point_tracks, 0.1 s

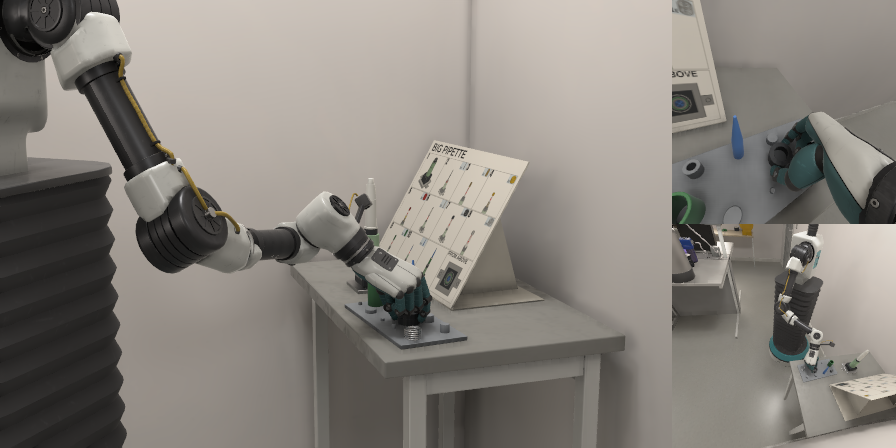R 123 154 1484, 22 85 49, 88 5 -48, 19, tips 15 23 124, 15 70 125, 7 44 67, -10 40 60, -21 40 54. Base. Camera 468, -1 -98 -20
0: (394.3, 254.9, 1.426)
1: (396.8, 312.1, 1.493)
2: (417.7, 314.4, 1.475)
3: (0.015, 0.023, 0.124)
4: (0.015, 0.070, 0.125)
5: (0.007, 0.044, 0.067)
6: (-0.010, 0.040, 0.060)
7: (-0.021, 0.040, 0.054)
base: (0.000, 0.000, 0.000)

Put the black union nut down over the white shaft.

0: (394.1, 243.8, 1.423)
1: (400.6, 302.1, 1.487)
2: (413.7, 303.4, 1.475)
3: (0.015, 0.034, 0.122)
4: (0.016, 0.060, 0.123)
5: (0.007, 0.044, 0.064)
6: (-0.010, 0.041, 0.057)
7: (-0.021, 0.041, 0.052)
